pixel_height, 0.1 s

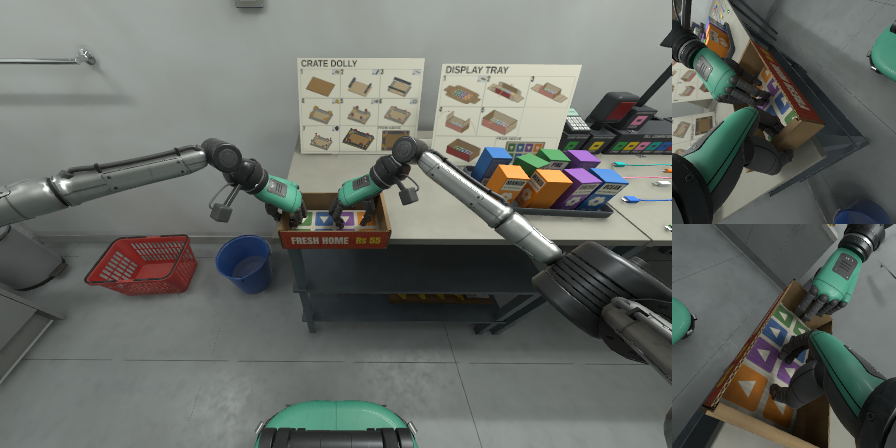R 41 421 394, 0 100 5, -100 0 -1, 41, tips 15 19 124, 24 75 125, 6 75 125, -10 40 67, -21 39 59. L -124 411 388, -14 96 26, -99 -14 0, 6, tips 15 -38 123, 23 -59 123, 5 -58 123, -10 -43 56, -22 -42 51. Base. Head 0 38. Camera 438, 0 74 68, 100 0 0

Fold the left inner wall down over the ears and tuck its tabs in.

R351224007500500498505t500500500i501509502m500500500r500500500l500500500 L287220027500500496494t503476489i499505498m500506497r500500501l501500500 B500500500
